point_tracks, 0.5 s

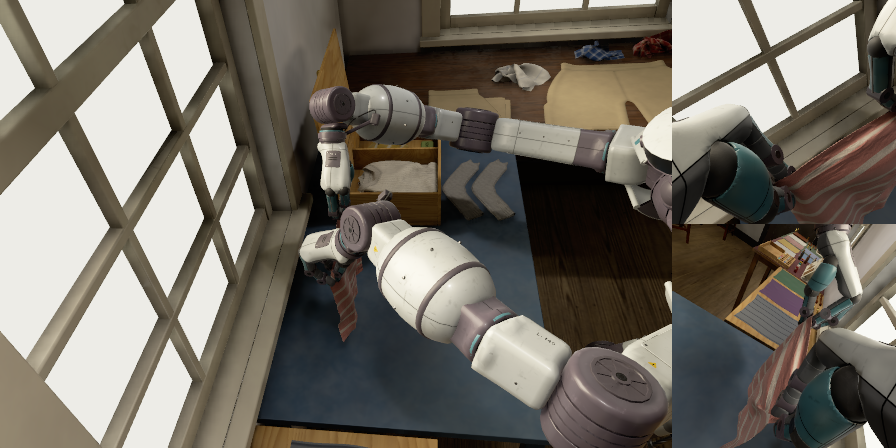R 20 -31 1316, 13 74 67, -17 68 -72, 0, tips 18 48 153, 28 61 154, 6 62 155. L -7 107 1164, 16 61 78, 95 13 -30, 0, tips 21 -51 153, 36 -60 154, 6 -58 153. Base. Camera 1156, -11 -73 -67
0: (337.3, 170.3, 1.236)
1: (344.1, 207.4, 1.323)
2: (342.8, 212.9, 1.309)
3: (0.018, 0.048, 0.153)
4: (0.028, 0.061, 0.154)
5: (0.006, 0.062, 0.155)
10: (321.4, 240.2, 1.071)
11: (336.0, 273.8, 1.161)
12: (327.1, 272.3, 1.167)
13: (0.021, -0.051, 0.153)
14: (0.036, -0.060, 0.154)
15: (0.006, -0.058, 0.153)
base: (0.000, 0.000, 0.000)

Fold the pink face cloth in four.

0: (333.5, 173.7, 1.245)
1: (340.5, 210.2, 1.332)
2: (339.2, 215.7, 1.318)
3: (0.025, 0.074, 0.142)
4: (0.029, 0.043, 0.146)
5: (0.006, 0.053, 0.150)
10: (317.8, 244.3, 1.078)
11: (332.7, 277.3, 1.168)
12: (323.9, 275.8, 1.174)
13: (0.025, -0.076, 0.142)
14: (0.029, -0.045, 0.147)
15: (0.007, -0.053, 0.150)
